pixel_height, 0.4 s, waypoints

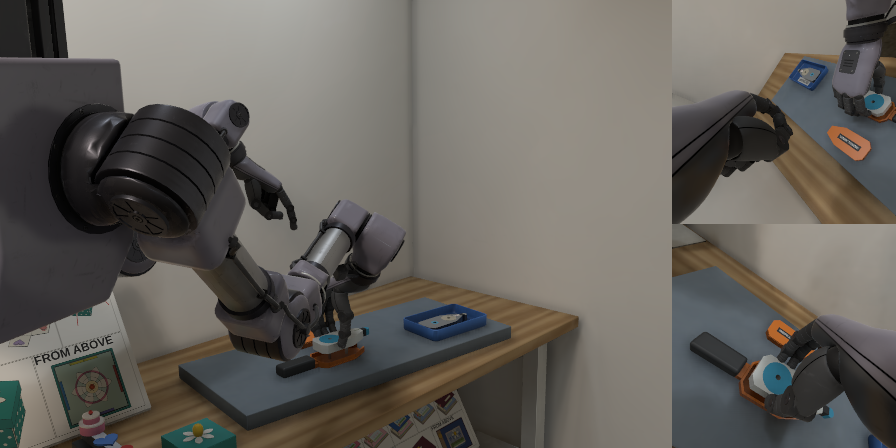R -22 471 1239, -6 100 -4, -65 0 76, 42, tips 15 18 124, 23 75 126, 5 74 125, -13 74 122, -33 69 110. L -154 282 1354, -9 99 10, -93 -5 -35, 0, tips 33 -78 94, 26 -110 121, 5 -40 64, -11 -38 59, -27 -36 54. Base. Camera 543, -1 21 98, 100 3 0

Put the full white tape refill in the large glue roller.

R329345054500500500485t501521496i499488498m500494499r500497499l500500500 L261224262500500500500t500500501i500500500m500500500r500500500l500500500
